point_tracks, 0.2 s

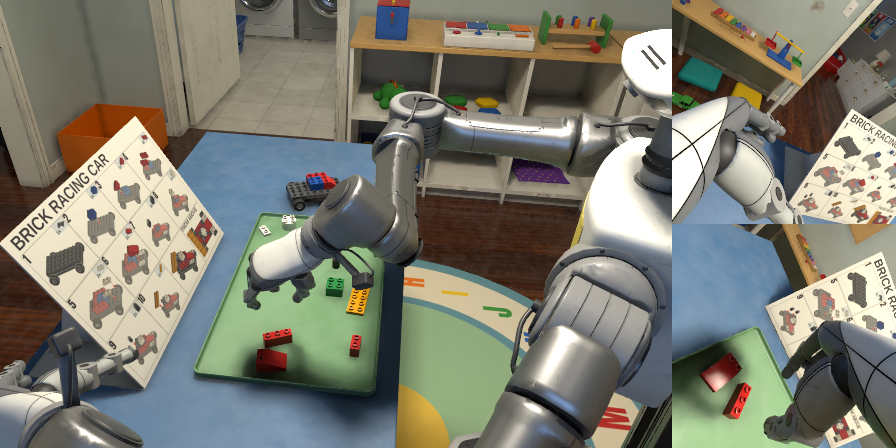R -94 122 880, -10 57 82, -98 11 -19, 32, tips 13 18 134, 16 84 136, 7 47 80, -11 43 71. L -285 150 594, 2 -18 98, 97 -25 -6, 104, tips 9 10 133, 25 -112 135, 6 -113 135, -11 -113 131. Camera 1459, 2 -83 -56
0: (276.8, 261.1, 0.782)
1: (292.2, 297.5, 0.885)
2: (259.8, 301.8, 0.875)
3: (0.013, 0.018, 0.134)
4: (0.016, 0.084, 0.136)
5: (0.007, 0.047, 0.080)
6: (-0.011, 0.043, 0.071)
10: (2.0, 423.5, 0.476)
11: (124.2, 349.8, 0.590)
12: (16.1, 376.3, 0.598)
13: (0.009, 0.010, 0.133)
14: (0.025, -0.112, 0.135)
15: (0.006, -0.113, 0.135)
16: (-0.011, -0.113, 0.131)

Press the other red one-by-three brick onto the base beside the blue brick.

0: (277.6, 272.7, 0.794)
1: (293.6, 307.1, 0.898)
2: (258.6, 311.7, 0.887)
3: (0.013, 0.014, 0.134)
4: (0.016, 0.087, 0.136)
5: (0.006, 0.046, 0.080)
10: (2.0, 423.5, 0.476)
11: (124.2, 349.9, 0.591)
12: (16.0, 376.2, 0.598)
